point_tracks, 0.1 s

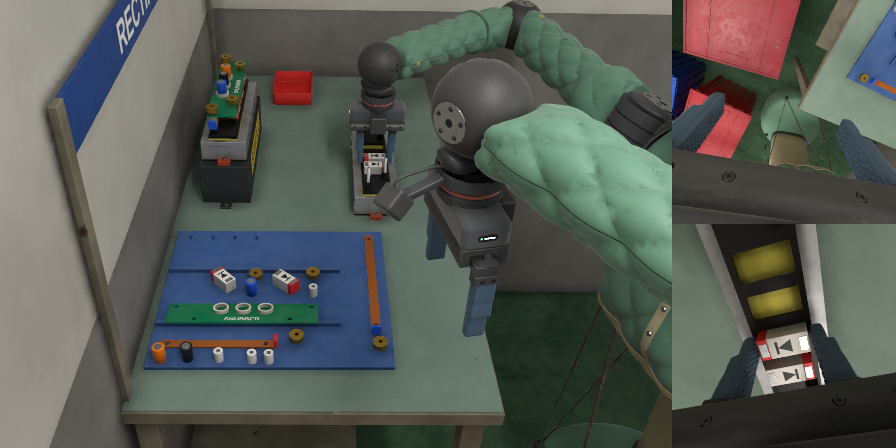R 83 -145 1514, -1 80 61, 100 1 2, 51. L 125 64 755, -1 79 61, -21 -60 78, 110. Base. Camera 876, 2 -79 -61
0: (376.7, 104.1, 1.441)
1: (357.2, 154.7, 1.513)
2: (390.5, 154.9, 1.514)
10: (467.4, 190.2, 0.682)
11: (433.6, 245.2, 0.805)
12: (474.9, 326.9, 0.704)
base: (0.000, 0.000, 0.000)

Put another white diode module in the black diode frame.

0: (376.6, 101.2, 1.436)
1: (357.0, 152.1, 1.508)
2: (390.4, 152.3, 1.509)
10: (467.3, 190.5, 0.682)
11: (433.6, 245.4, 0.805)
12: (474.8, 327.1, 0.704)
